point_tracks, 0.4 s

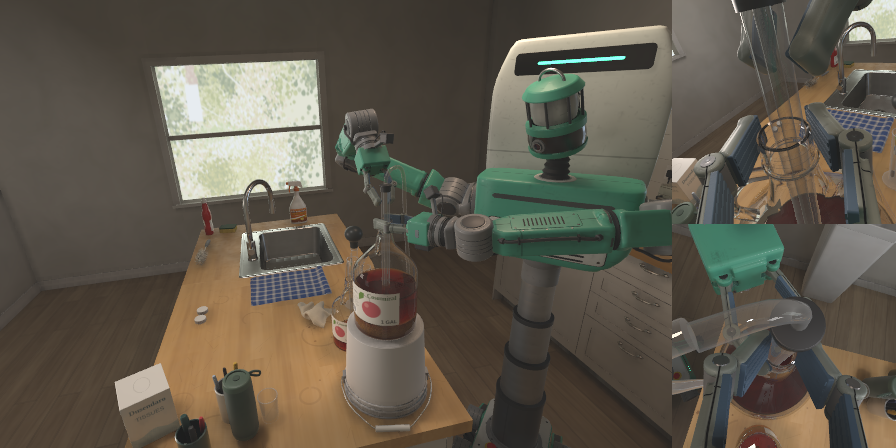R 113 -58 864, 22 91 -36, -96 14 -23, 21. L 114 -7 871, -75 -16 64, 65 -31 69, 33. Base. Camera 1709, -5 -93 -36
0: (370.1, 155.6, 0.907)
1: (390.9, 197.2, 0.869)
2: (374.8, 199.4, 0.859)
10: (429.0, 228.4, 0.794)
11: (388.8, 216.7, 0.889)
12: (376.4, 223.4, 0.852)
base: (0.000, 0.000, 0.000)

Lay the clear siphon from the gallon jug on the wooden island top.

0: (368.9, 124.7, 0.878)
1: (386.3, 166.5, 0.835)
2: (378.0, 167.3, 0.830)
10: (429.2, 228.5, 0.794)
11: (387.9, 217.5, 0.886)
12: (377.8, 223.0, 0.856)
